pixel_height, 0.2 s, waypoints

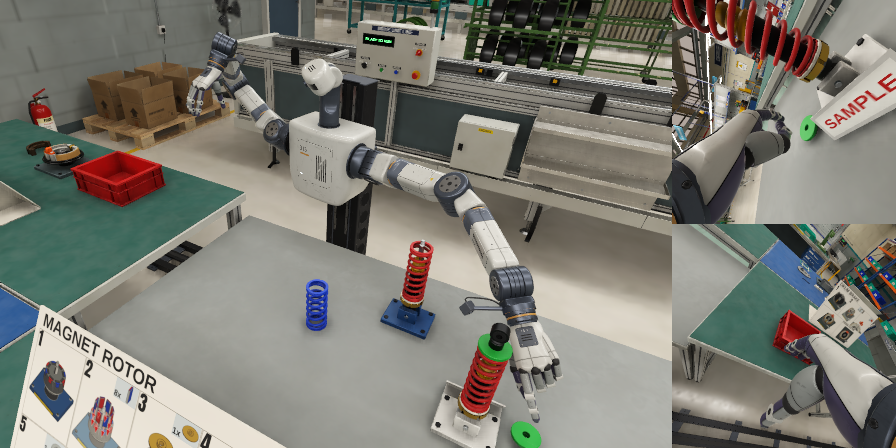R -426 464 1429, 0 100 0, -60 0 -80, 96, tips 15 -12 123, 21 106 124, 4 106 125, -13 107 122, -28 104 102. L 434 717 504, 39 86 -33, 26 25 93, 0, tips 33 -80 94, 29 -113 120, 5 -40 66, -10 -38 62, -23 -36 60. Base. Camera 783, 2 55 84, 100 -4 0

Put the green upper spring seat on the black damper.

L535392066t499501500i500503502m500500499r500501498l501499495
